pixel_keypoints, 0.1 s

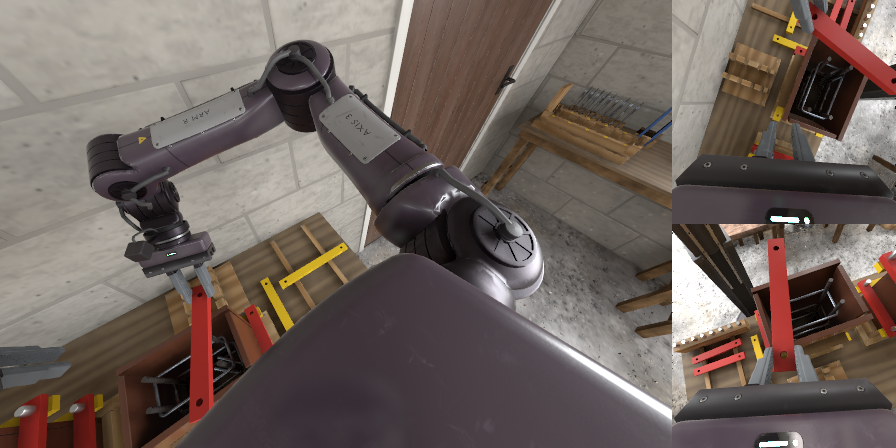R -284 144 465, 18 91 36, -94 27 -21, 30. L -434 212 343, 16 42 89, 77 51 -38, 21. Base. Camera 811, 0 -60 -80

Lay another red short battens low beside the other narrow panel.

R327531487359605482349610495 L106727501222719500214690500 B500500500
